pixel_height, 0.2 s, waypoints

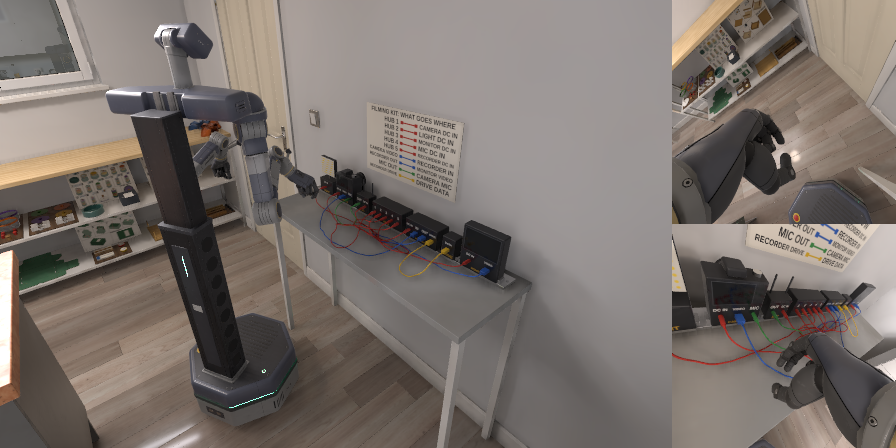R -158 716 1527, 6 98 19, 98 -2 -22, 25, tips 15 27 124, 24 67 125, 6 67 125, -10 40 66, -21 39 59. L -577 725 1764, 19 98 -12, 60 -21 -77, 6, tips 17 -32 106, 18 -63 108, 6 -44 74, -10 -40 66, -21 -39 59. Base. Camera 835, -2 49 87, 100 5 0

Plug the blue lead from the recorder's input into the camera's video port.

done
